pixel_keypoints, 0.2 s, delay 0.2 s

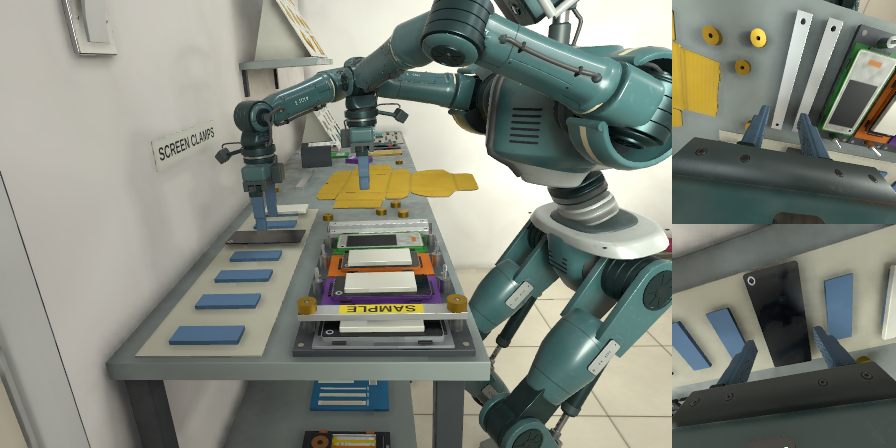R -145 -13 933, 7 94 34, 11 -34 93, 79. L 62 -94 966, 7 94 34, -8 35 -93, 40. Base. Camera 343, -7 -94 -34

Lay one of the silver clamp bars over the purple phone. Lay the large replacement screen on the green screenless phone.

R423409501425505501436481501 L525358502527446502529435502
